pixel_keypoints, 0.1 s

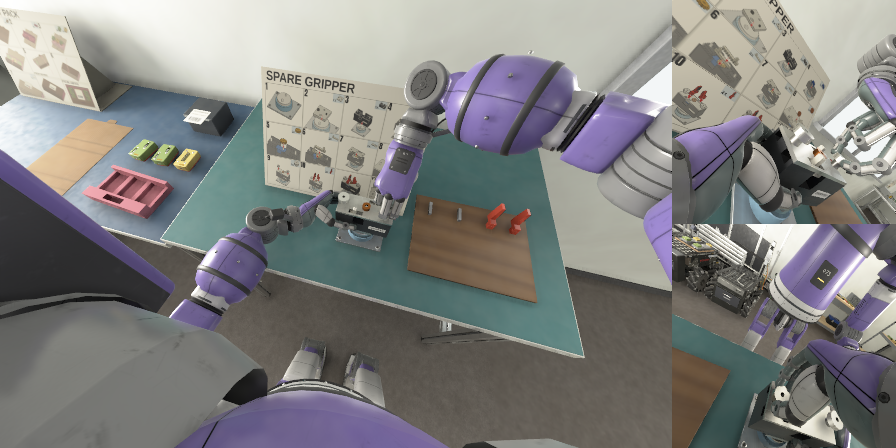R 121 -36 491, 0 48 87, -45 78 -43, 17, tips 16 31 124, 24 63 125, 6 63 124, -10 40 61. L 48 -22 564, 94 35 3, -30 84 -46, 50, tips 15 -14 124, 21 -79 125, 4 -79 125, -12 -79 121. Base. Head 15 61. Camera 1402, 0 -48 -87

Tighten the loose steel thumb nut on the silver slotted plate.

R569417502556469495552479509t500514495i499493498m500494498r500501497 L473461502515500509521473497t500463490i500521496m500511498r500506499 B500500500
